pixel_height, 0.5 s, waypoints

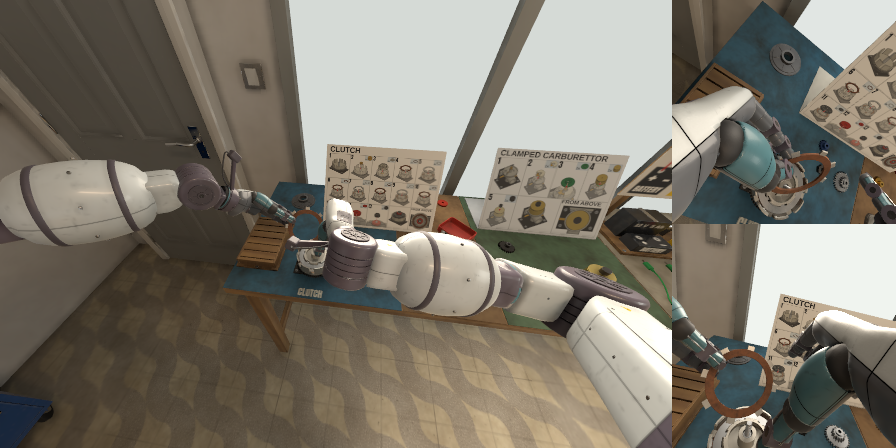R -28 455 426, -28 86 43, 26 -36 90, 80, tips 21 -11 153, 21 126 154, 9 54 93. L -138 467 478, 86 50 -12, 26 -62 -74, 0, tips 21 -49 152, 30 -66 154, 5 -66 154. Base. Head 6 46. Camera 647, 0 72 70, 100 0 0

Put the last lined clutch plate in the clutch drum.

R325228191500500500499t500500500i500500500m500500500 L302228156468481492500t505471487i499519491m501511494 B500500500 E499500
